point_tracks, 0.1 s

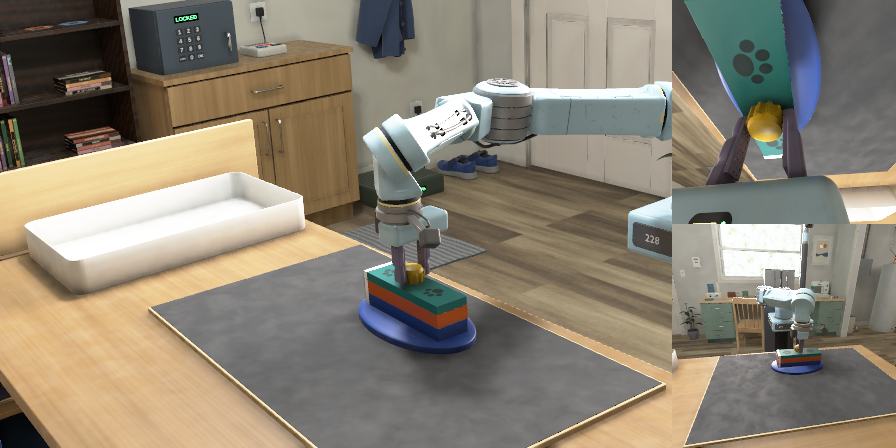R 101 75 1405, 8 94 33, -81 25 -53, 35. Camera 1437, -8 -94 -33
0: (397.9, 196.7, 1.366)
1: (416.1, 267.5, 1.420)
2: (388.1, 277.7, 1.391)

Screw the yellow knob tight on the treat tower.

0: (395.9, 195.5, 1.373)
1: (416.1, 268.9, 1.415)
2: (384.5, 273.0, 1.409)
